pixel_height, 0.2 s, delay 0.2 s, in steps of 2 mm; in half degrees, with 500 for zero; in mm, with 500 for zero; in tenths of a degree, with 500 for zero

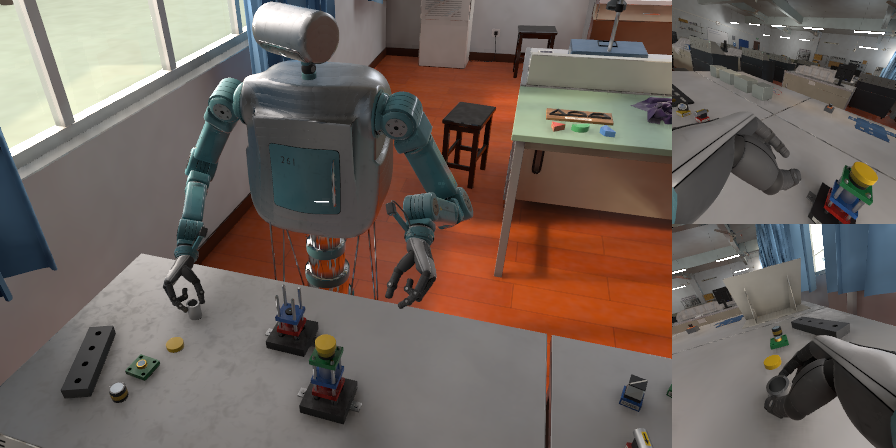R -411 929 1052, 54 56 -63, -75 0 -66, 19, tips 16 23 125, 16 70 126, 6 44 75. L 102 751 851, -64 62 -46, -59 0 81, 11, tips 15 -28 124, 15 -66 125, 6 -44 74. Base. Camera 1770, -2 55 84, 100 4 0

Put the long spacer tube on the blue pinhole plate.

R191302422500500500482t501517495i502482495m500500497 L396297510500500500501t500500500i500500500m500500500 B500500500
